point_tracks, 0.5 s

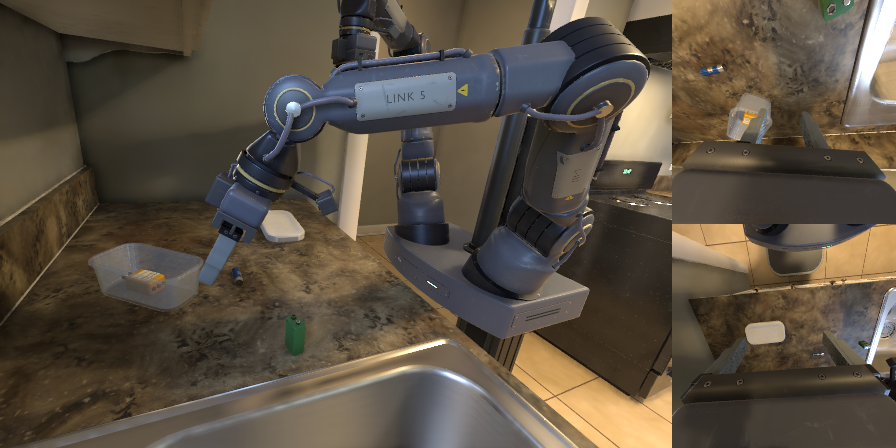R 29 -275 708, -9 94 33, 40 34 -85, 110. L -159 51 422, -52 81 27, 8 36 -93, 48. Camera 307, 9 -94 -33
0: (354.0, 37.9, 0.668)
1: (336.2, 98.9, 0.763)
2: (361.9, 99.4, 0.653)
10: (256.1, 185.8, 0.390)
11: (207.0, 275.1, 0.391)
12: (221.1, 250.6, 0.454)

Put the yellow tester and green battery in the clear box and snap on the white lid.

0: (353.9, 38.0, 0.669)
1: (336.1, 99.0, 0.764)
2: (361.8, 99.5, 0.653)
10: (320.0, 195.0, 0.393)
11: (289.7, 293.0, 0.386)
12: (275.9, 266.5, 0.444)
